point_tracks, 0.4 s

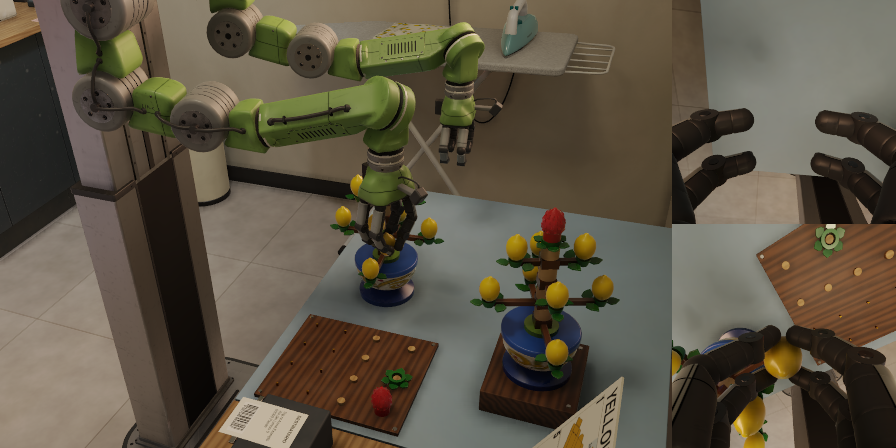R 88 31 1265, 5 86 52, -77 36 -53, 3, tips 19 -9 146, 18 10 146, -18 10 146, -18 -13 146. L 265 -144 1606, 6 85 52, -31 51 -80, 42, tips 18 29 131, 18 -29 131, -18 -29 131, -18 29 131. Base. Camera 899, -5 -85 -52
0: (385.0, 179.4, 1.203)
1: (390.7, 238.3, 1.271)
2: (380.9, 243.2, 1.259)
3: (0.019, -0.009, 0.146)
4: (0.018, 0.010, 0.146)
5: (-0.018, 0.010, 0.146)
6: (-0.018, -0.013, 0.146)
10: (457.5, 106.5, 1.543)
11: (453.2, 163.8, 1.581)
12: (458.2, 151.4, 1.630)
13: (0.018, 0.029, 0.131)
14: (0.018, -0.029, 0.131)
15: (-0.018, -0.029, 0.131)
16: (-0.018, 0.029, 0.131)
base: (0.000, 0.000, 0.000)

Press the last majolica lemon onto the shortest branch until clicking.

0: (401.8, 127.4, 1.238)
1: (404.4, 187.0, 1.308)
2: (398.9, 191.8, 1.294)
3: (0.018, -0.005, 0.144)
4: (0.018, 0.005, 0.144)
5: (-0.018, 0.004, 0.144)
6: (-0.018, -0.006, 0.144)
10: (457.5, 106.4, 1.543)
11: (453.2, 163.7, 1.581)
12: (458.2, 151.5, 1.630)
13: (0.018, 0.028, 0.131)
